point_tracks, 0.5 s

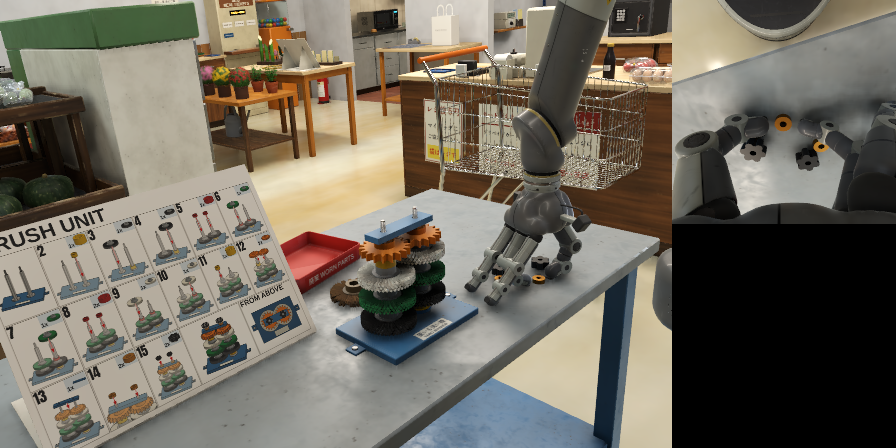R 365 101 1069, 8 93 35, -92 21 -34, 35, tips 0 -31 157, 30 123 159, 0 27 159, -30 121 160. Base. Camera 1306, -9 -93 -35
0: (539.3, 216.8, 1.027)
1: (549.0, 275.4, 1.078)
2: (524.6, 282.7, 1.060)
3: (0.000, -0.031, 0.157)
4: (0.030, 0.123, 0.159)
5: (0.000, 0.027, 0.159)
6: (-0.030, 0.121, 0.160)
base: (0.000, 0.000, 0.000)

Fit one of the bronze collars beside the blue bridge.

0: (539.7, 217.3, 1.026)
1: (548.7, 276.0, 1.077)
2: (525.3, 282.9, 1.060)
3: (0.000, -0.029, 0.158)
4: (0.030, 0.123, 0.158)
5: (0.000, 0.027, 0.160)
6: (-0.030, 0.125, 0.156)
